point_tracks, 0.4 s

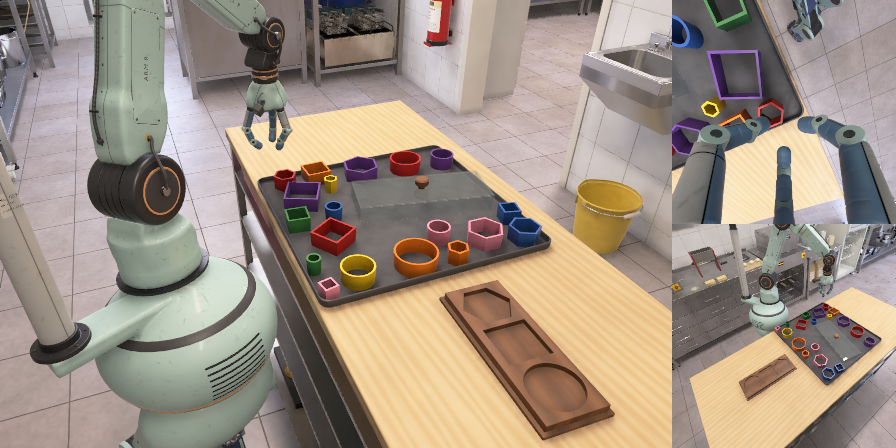R -156 -195 1303, 0 83 56, -82 -32 47, 37, tips 0 -27 147, 23 13 146, -23 13 147. Base. Camera 705, -1 -83 -56
0: (265.3, 91.4, 1.236)
1: (278.3, 143.4, 1.289)
2: (259.8, 137.4, 1.316)
3: (0.000, -0.027, 0.147)
4: (0.023, 0.013, 0.146)
5: (-0.023, 0.013, 0.147)
base: (0.000, 0.000, 0.000)

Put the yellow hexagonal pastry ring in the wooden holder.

0: (292.3, 98.4, 1.244)
1: (302.7, 150.6, 1.294)
2: (287.1, 142.8, 1.328)
3: (0.000, -0.027, 0.146)
5: (-0.024, 0.013, 0.146)
